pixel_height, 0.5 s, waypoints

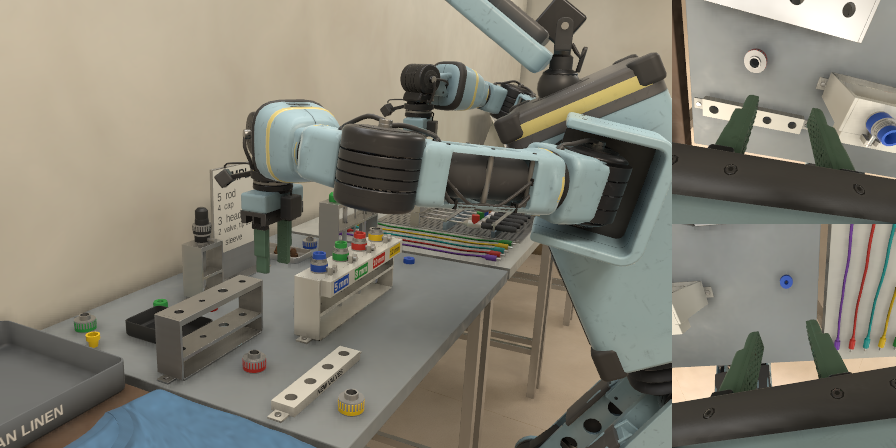R 198 258 1520, 0 100 0, 33 0 94, 44. L -95 328 997, 1 100 0, 48 0 88, 50. Base. Camera 501, 1 26 97, 100 -2 0

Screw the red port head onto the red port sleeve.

R415166244500500500500 L254318088500500500500
